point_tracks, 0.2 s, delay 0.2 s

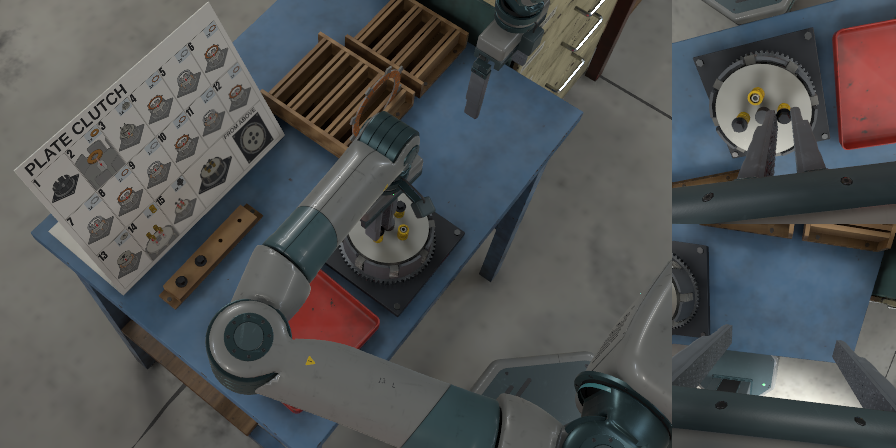R 268 -235 1412, 0 44 90, 63 -69 34, 128. L 70 4 1388, 0 44 90, -68 65 -33, 18. Camera 2140, 0 -44 -90
0: (508.9, 35.9, 1.304)
1: (469.8, 110.7, 1.386)
2: (520.3, 54.4, 1.437)
10: (381.6, 190.8, 1.281)
11: (369.9, 233.3, 1.382)
12: (385.4, 218.1, 1.395)

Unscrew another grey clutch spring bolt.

0: (508.8, 36.1, 1.304)
1: (469.7, 110.8, 1.387)
2: (520.2, 54.5, 1.437)
10: (381.2, 191.3, 1.281)
11: (366.0, 227.1, 1.388)
12: (389.0, 225.3, 1.390)
